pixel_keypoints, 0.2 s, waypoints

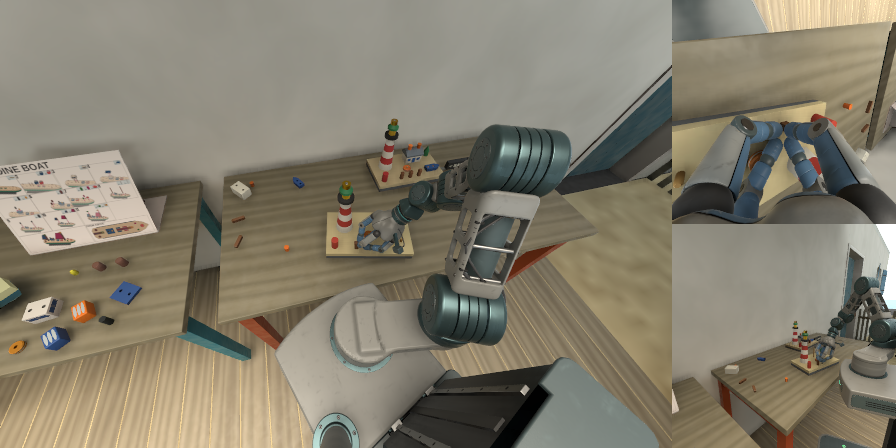R 94 59 798, -55 50 67, -61 -79 9, 10, tips 0 -16 157, 14 0 159, 0 13 158, -16 0 157. Base. Head -35 54. Camera 754, 0 -58 -81

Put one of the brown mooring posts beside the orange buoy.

R552497497529528498525521497i498500499m500496498r499500500 B500500500
